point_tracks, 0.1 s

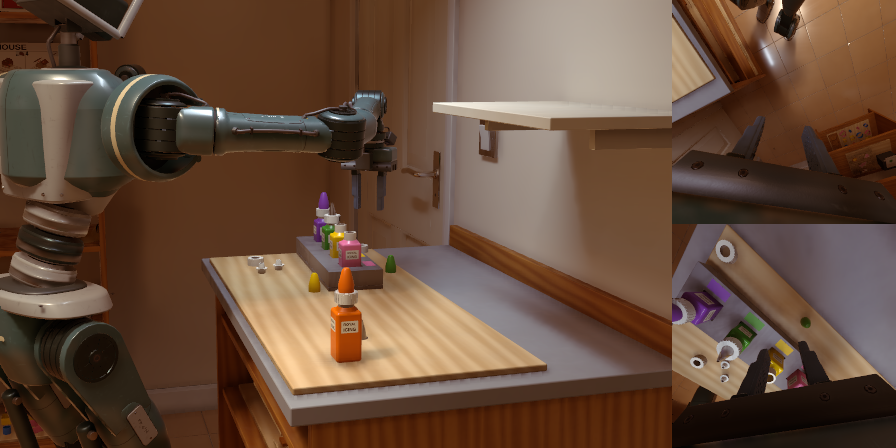R 70 -43 1924, 0 98 18, 94 6 -34, 40. L -467 -129 2106, 0 98 19, -92 -7 39, 52. Base. Camera 1320, 0 -98 -18
0: (368.3, 146.4, 1.902)
1: (354.4, 202.0, 1.934)
2: (381.4, 203.6, 1.914)
10: (131.7, 115.7, 2.084)
11: (121.3, 166.8, 2.121)
12: (147.0, 168.2, 2.092)
base: (0.000, 0.000, 0.000)

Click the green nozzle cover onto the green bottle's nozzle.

0: (382.5, 166.2, 1.895)
1: (367.8, 221.8, 1.925)
2: (395.8, 223.3, 1.910)
10: (131.6, 115.6, 2.084)
11: (121.3, 166.8, 2.120)
12: (147.0, 168.2, 2.092)
